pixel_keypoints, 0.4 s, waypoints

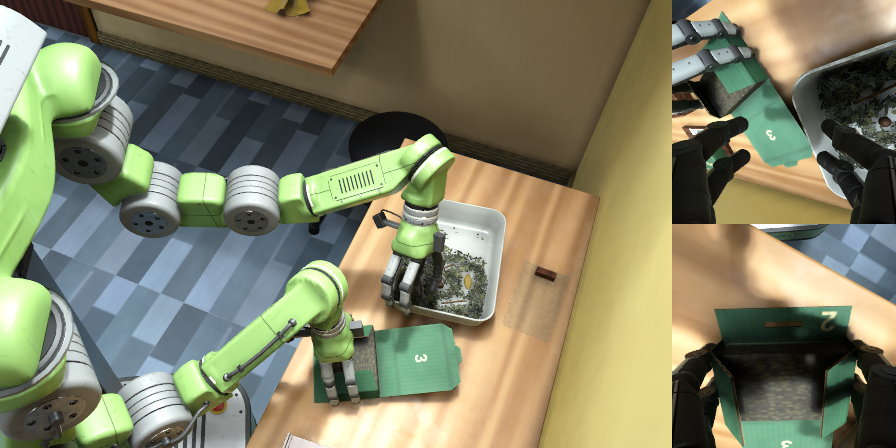R 12 250 1189, 17 59 79, -4 -80 60, 125, tips 18 -70 147, 18 71 147, -18 71 148, -18 -70 148. L 137 125 1185, -4 90 44, 61 -33 72, 70, tips 18 43 147, 18 -43 147, -18 -43 147, -18 43 147. Base. Camera 1907, 0 -60 -80

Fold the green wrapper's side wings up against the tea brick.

R475662504510753500506653493t500522504i500463505m500461505r500537505 L604500501614573501570588525t500500500i500500500m500500500r500500500 B500500500
